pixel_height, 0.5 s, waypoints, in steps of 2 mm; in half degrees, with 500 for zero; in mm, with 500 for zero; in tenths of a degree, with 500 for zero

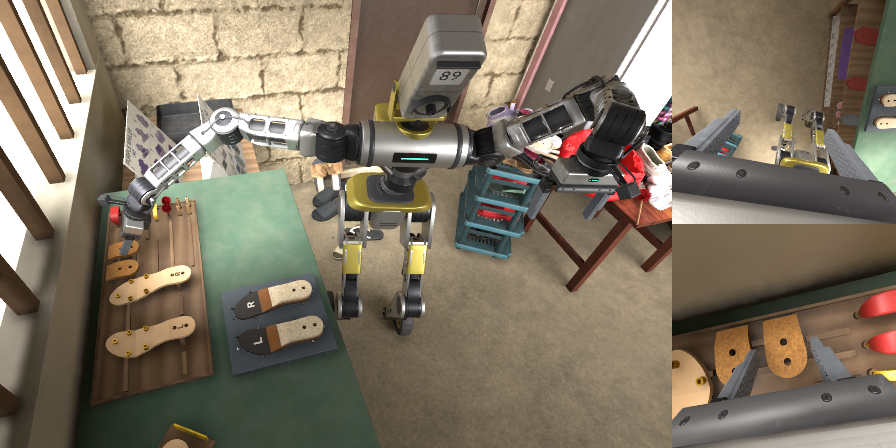R -568 955 797, -46 87 -14, -30 0 95, 67. L 497 557 591, 0 100 0, -100 0 -4, 110. Base. Camera 1787, 5 72 69, 100 -6 0

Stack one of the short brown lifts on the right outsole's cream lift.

R126245407500501500500 B500500500
